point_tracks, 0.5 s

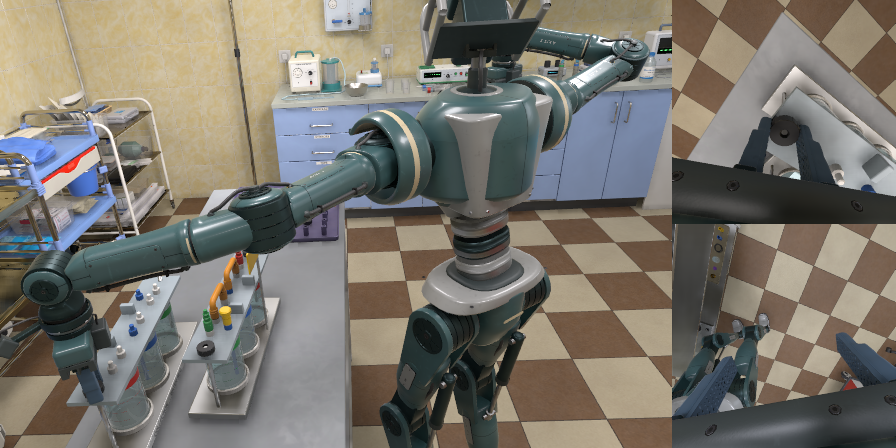R 472 -333 1434, 5 89 46, 83 -29 47, 110. L -383 258 786, 6 88 47, -41 -40 82, 29. Base. Camera 731, -5 -89 -46
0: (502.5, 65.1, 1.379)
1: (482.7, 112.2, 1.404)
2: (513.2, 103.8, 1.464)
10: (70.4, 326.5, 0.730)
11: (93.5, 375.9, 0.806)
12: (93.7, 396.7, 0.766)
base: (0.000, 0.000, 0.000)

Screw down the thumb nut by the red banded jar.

0: (502.5, 65.1, 1.379)
1: (482.7, 112.2, 1.404)
2: (513.2, 103.9, 1.465)
10: (69.7, 326.5, 0.730)
11: (92.9, 372.9, 0.812)
12: (93.1, 400.1, 0.760)
